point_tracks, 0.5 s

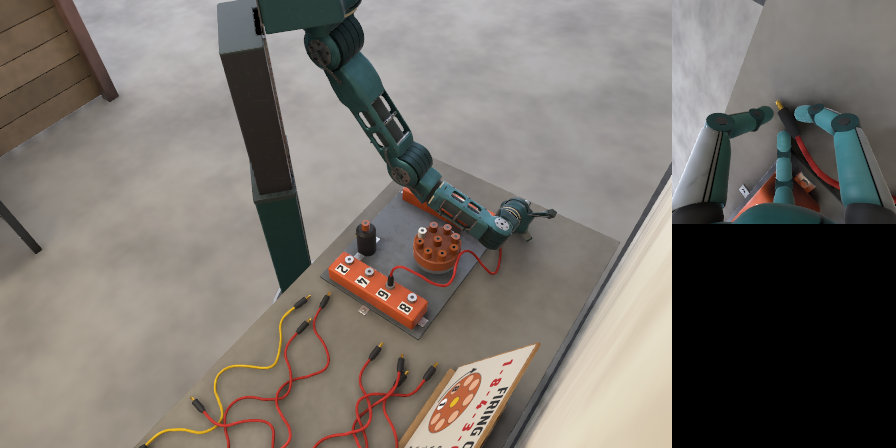R 514 0 1454, 42 18 89, -47 88 5, 31, tips 0 -24 152, 21 12 152, -20 12 153. Base. Camera 1180, -8 -64 -77
0: (512.6, 215.1, 1.347)
1: (521.6, 215.2, 1.453)
2: (512.7, 231.0, 1.455)
3: (0.000, -0.024, 0.152)
4: (0.021, 0.012, 0.152)
5: (-0.020, 0.012, 0.153)
base: (0.000, 0.000, 0.000)

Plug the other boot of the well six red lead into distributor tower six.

0: (512.7, 215.5, 1.349)
1: (520.5, 217.8, 1.455)
2: (514.1, 229.4, 1.457)
3: (0.000, -0.013, 0.152)
4: (0.007, 0.004, 0.148)
